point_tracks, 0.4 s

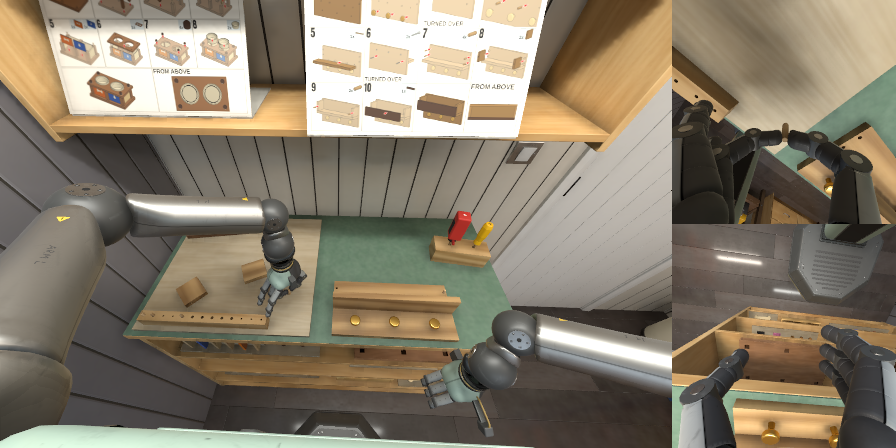R 288 422 623, 0 69 73, -99 11 -11, 83, tips 0 -51 145, 23 50 147, 0 49 147, -23 50 147. L -144 207 746, -3 70 72, 78 -43 45, 4, tips 0 12 128, 23 -84 142, 0 -9 130, -23 -82 143. Base. Head 2 47. Camera 1644, 0 -68 -73
0: (466.4, 377.7, 0.536)
1: (466.5, 384.6, 0.629)
2: (428.8, 392.1, 0.618)
3: (0.000, -0.051, 0.145)
4: (0.023, 0.050, 0.147)
5: (0.000, 0.049, 0.147)
6: (-0.023, 0.050, 0.147)
10: (282.8, 268.6, 0.660)
11: (291.1, 288.6, 0.752)
12: (284.4, 292.9, 0.741)
13: (0.000, 0.012, 0.128)
14: (0.023, -0.084, 0.142)
15: (0.000, -0.009, 0.130)
16: (-0.023, -0.082, 0.143)
base: (0.000, 0.000, 0.000)
head: (0.040, 0.820)

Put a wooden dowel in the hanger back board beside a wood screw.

0: (466.5, 377.7, 0.536)
1: (466.7, 384.6, 0.629)
2: (428.9, 392.2, 0.618)
5: (0.000, 0.050, 0.147)
10: (320.5, 265.5, 0.680)
11: (323.9, 286.2, 0.770)
12: (317.8, 288.3, 0.764)
13: (0.000, 0.010, 0.127)
14: (0.023, -0.083, 0.143)
15: (0.000, -0.005, 0.128)
head: (0.038, 0.820)
